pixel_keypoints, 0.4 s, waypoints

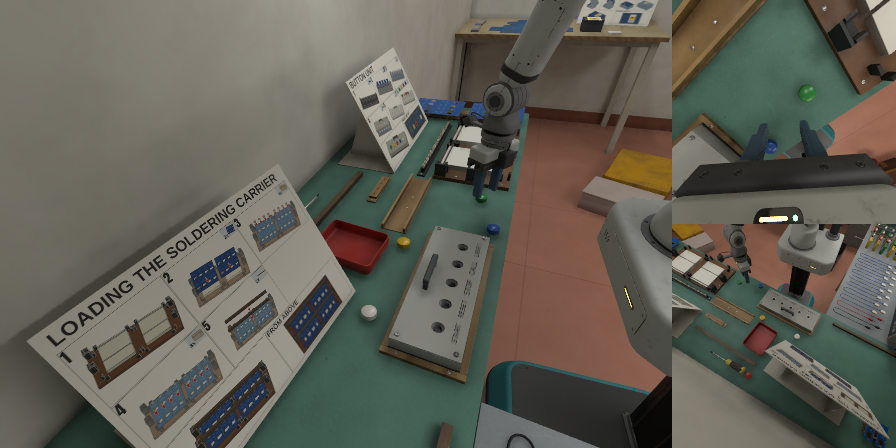R 366 -86 885, 6 79 61, 86 -35 38, 44. Base. Camera 1370, -6 -79 -61

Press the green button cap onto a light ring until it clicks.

R656365547644440534649423553
